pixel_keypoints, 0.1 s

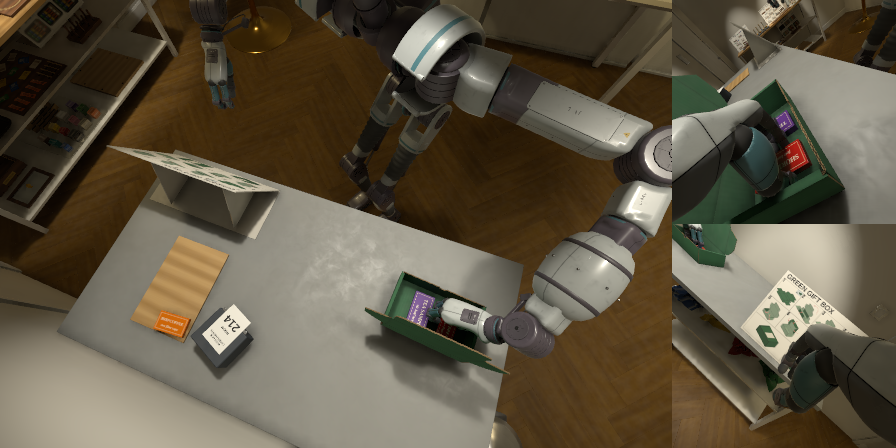R -351 -417 1123, 4 46 89, -12 88 -45, 28, tips 22 34 153, 30 82 155, 6 82 155. L 321 272 971, 0 42 91, 90 39 -17, 43, tips 21 -20 153, 30 -83 155, 6 -84 155. Base. Camera 1893, -5 -38 -93

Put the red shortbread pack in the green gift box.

R381264500396302502392321498t500500500m500500500 L625629503618646504602635502t500501500i500500499m500500499 B500500500
